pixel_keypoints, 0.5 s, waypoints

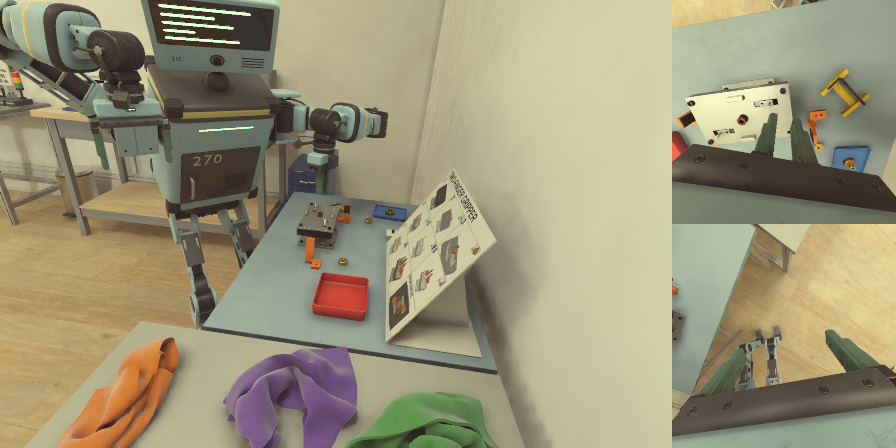R -423 -138 744, -6 89 44, -80 22 -56, 110. L -44 -111 1100, -6 89 44, 48 -36 80, 20. Base. Camera 531, 7 -89 -45

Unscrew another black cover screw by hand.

R292316501 L476404517480457511470459521 B500500500
